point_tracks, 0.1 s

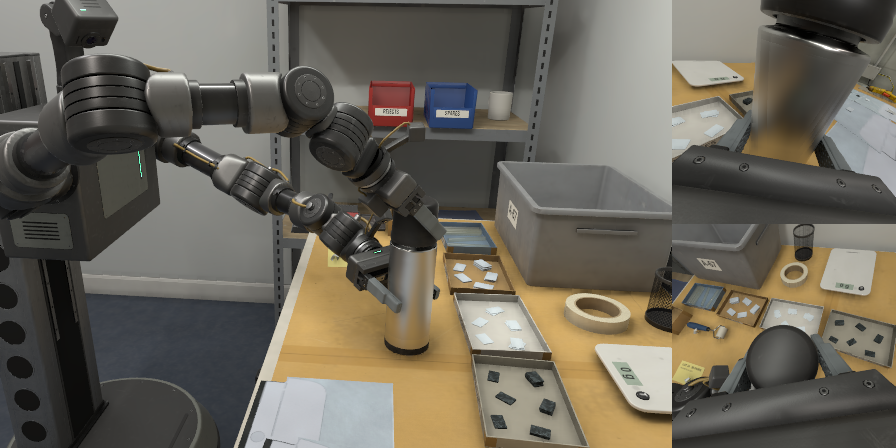R 138 -3 867, 63 57 53, 42 32 -85, 73. L 130 122 898, 55 48 -68, -82 19 -54, 74. Camera 1275, 2 -94 -35
0: (377.4, 175.0, 0.803)
1: (405.9, 212.3, 0.906)
2: (438.3, 230.8, 0.828)
10: (370.1, 258.3, 0.980)
11: (391.4, 304.0, 0.873)
12: (433.8, 289.3, 0.924)

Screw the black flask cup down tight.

0: (372.3, 171.0, 0.826)
1: (416.8, 214.1, 0.900)
2: (428.9, 231.1, 0.827)
10: (370.3, 258.6, 0.979)
11: (396.0, 303.0, 0.877)
12: (430.6, 290.9, 0.919)
